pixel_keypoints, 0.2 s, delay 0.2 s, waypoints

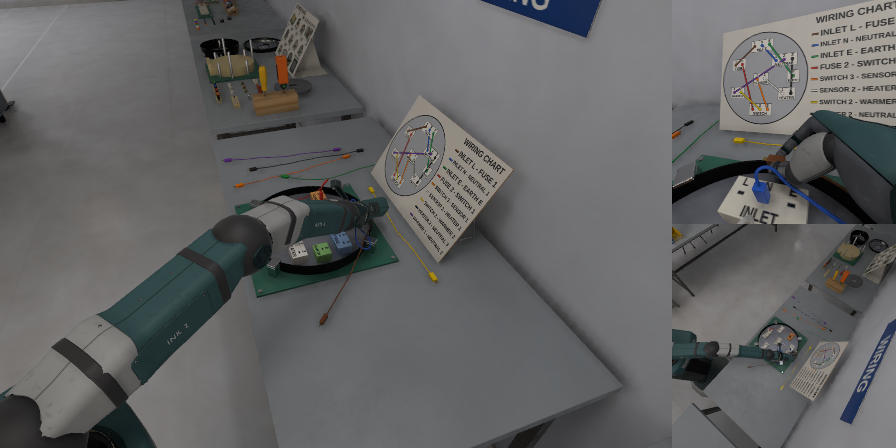R 90 -45 1164, -17 4 99, 97 -18 17, 1, tips 17 35 125, 16 59 126, 7 44 68. Base. Camera 766, 0 -76 -65

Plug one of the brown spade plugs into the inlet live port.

R536437474523455476527453475t499512497i502486496m500500497 B500500499
